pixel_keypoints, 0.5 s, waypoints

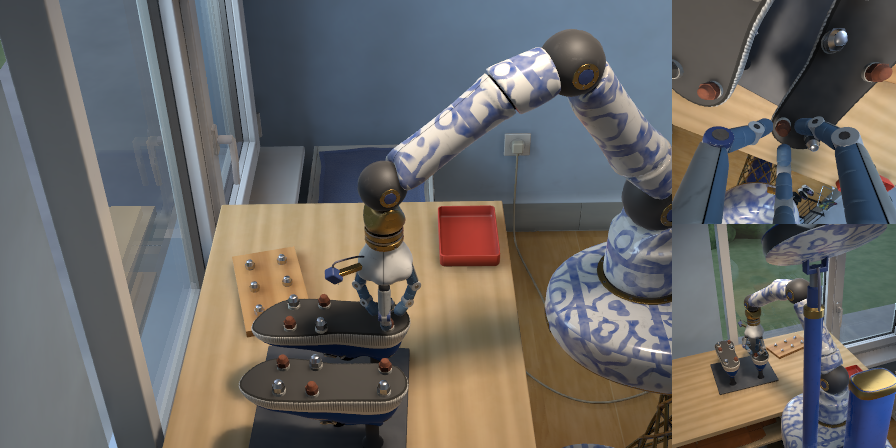R 82 144 1610, 5 80 60, 8 -60 79, 29, tips 0 -23 147, 20 11 147, -19 11 147. Base. Camera 1278, -6 -80 -60

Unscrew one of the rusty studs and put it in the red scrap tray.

R547557506548653509550630503t500508498i491495497m508495497 B500500500
